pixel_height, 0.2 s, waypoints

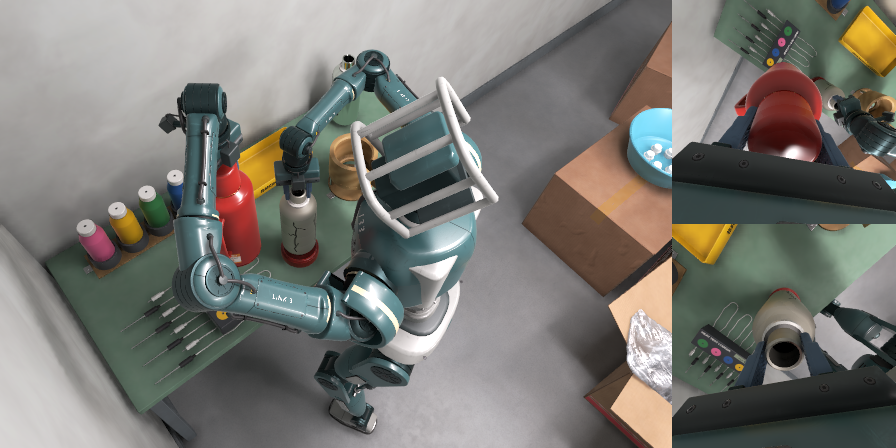R -52 1132 799, 1 100 0, 99 -1 14, 45. L -191 838 624, 0 100 -1, 47 1 88, 70. Base. Camera 1444, 4 85 53, 100 -5 0

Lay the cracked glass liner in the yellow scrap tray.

R291179340499514503490 L221177608500500500490 B500500500
